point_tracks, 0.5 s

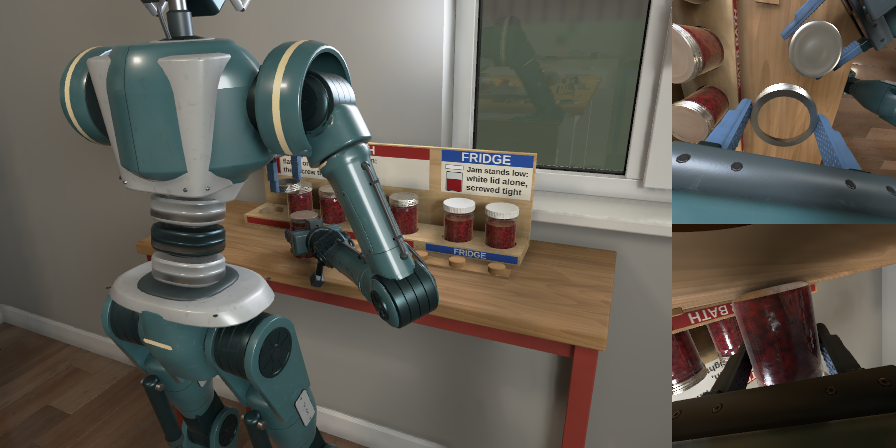R -75 19 1281, -33 -15 93, -94 17 -30, 68. L -119 -99 1291, 5 93 36, -57 32 -75, 71. Base. Camera 531, -5 -93 -36
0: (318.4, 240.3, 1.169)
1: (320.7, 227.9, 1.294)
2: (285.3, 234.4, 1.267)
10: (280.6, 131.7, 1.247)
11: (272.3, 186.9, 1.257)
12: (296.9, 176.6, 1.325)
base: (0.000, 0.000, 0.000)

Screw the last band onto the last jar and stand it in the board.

0: (318.4, 240.1, 1.168)
1: (318.6, 228.0, 1.292)
2: (287.5, 233.7, 1.268)
10: (295.4, 151.7, 1.210)
11: (286.5, 207.4, 1.225)
12: (311.7, 197.8, 1.281)
